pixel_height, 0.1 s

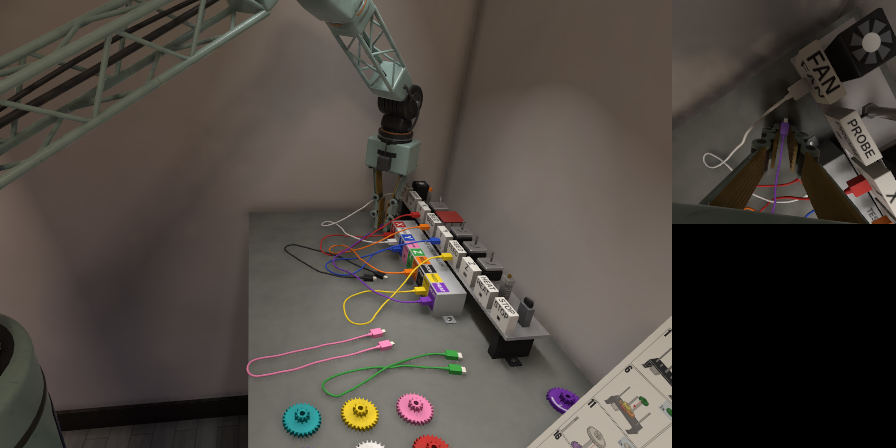R 175 547 1110, 0 100 0, 86 0 -51, 15. Base. Camera 573, 3 45 89, 100 -8 0

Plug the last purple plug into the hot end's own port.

R382214047500500500485 B500500500
